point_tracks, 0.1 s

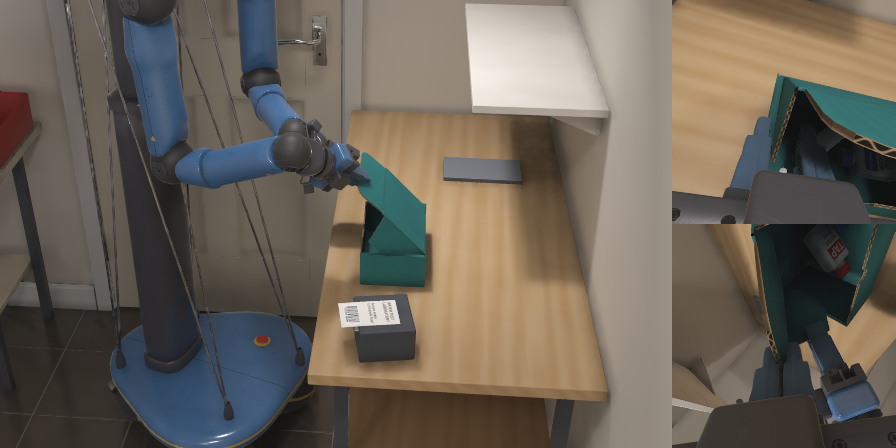R 54 -97 2043, 63 20 75, -70 57 43, 6. L 94 -86 2193, 84 49 24, -5 51 -86, 24. Base. Camera 1241, 0 -84 -54
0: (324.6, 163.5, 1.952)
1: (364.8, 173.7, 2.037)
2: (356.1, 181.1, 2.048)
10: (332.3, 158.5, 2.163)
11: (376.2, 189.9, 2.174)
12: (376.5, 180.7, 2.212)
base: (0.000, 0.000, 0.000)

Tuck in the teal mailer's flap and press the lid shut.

0: (324.5, 163.9, 1.952)
1: (363.8, 175.0, 2.038)
2: (357.1, 180.6, 2.047)
10: (326.3, 145.3, 2.169)
11: (368.8, 178.4, 2.181)
12: (369.1, 169.7, 2.219)
base: (0.000, 0.000, -0.001)
